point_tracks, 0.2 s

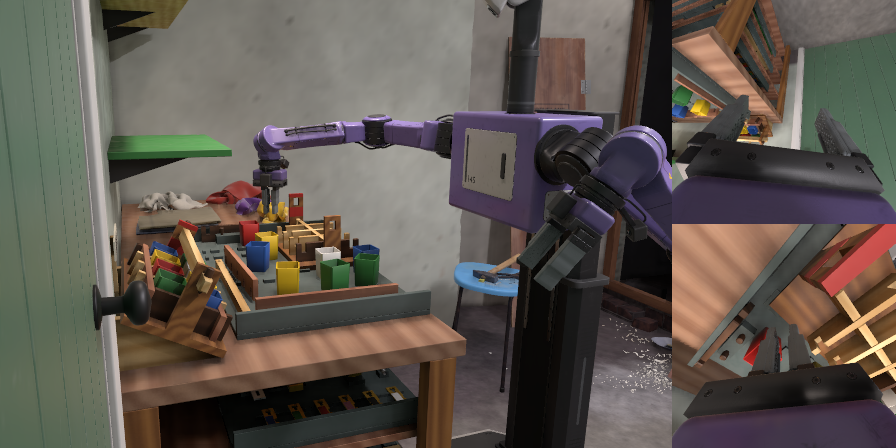R -200 -45 1763, 0 97 22, 97 6 -23, 17. L 308 67 875, -57 79 23, -8 22 -97, 94. Base. Camera 470, 1 -97 -23
0: (268.9, 169.5, 1.736)
1: (264.1, 208.1, 1.767)
2: (275.5, 208.7, 1.759)
10: (589.9, 204.6, 0.847)
11: (547.0, 278.9, 0.820)
12: (527.6, 256.5, 0.930)
base: (0.000, 0.000, 0.000)

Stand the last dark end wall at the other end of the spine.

0: (263.9, 169.1, 1.744)
1: (258.7, 207.6, 1.773)
2: (270.6, 207.9, 1.771)
10: (590.0, 204.7, 0.847)
11: (547.0, 279.0, 0.820)
12: (527.6, 256.6, 0.930)
